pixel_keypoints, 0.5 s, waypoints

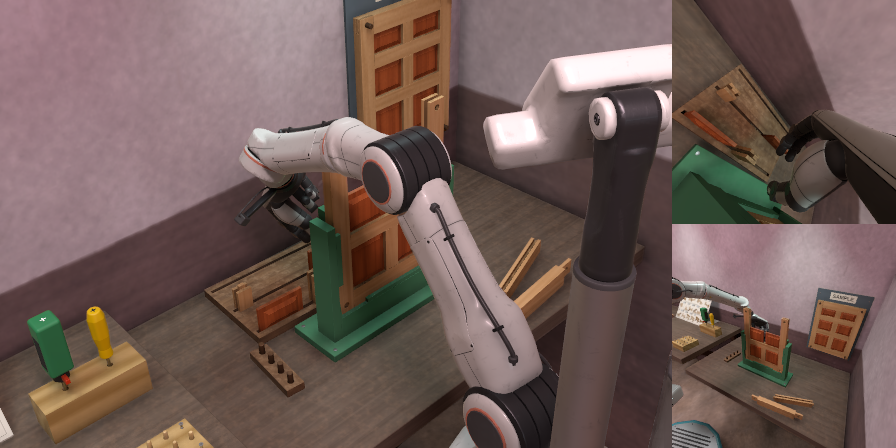R -44 24 1690, 59 63 50, -47 -24 85, 47, tips 22 32 177, 34 100 178, 9 100 178, -14 57 94, -30 55 85. Base. Camera 1133, -5 -83 -55

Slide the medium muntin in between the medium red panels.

R441486510484548509469533512t499500500i499501500r500500500l500500500
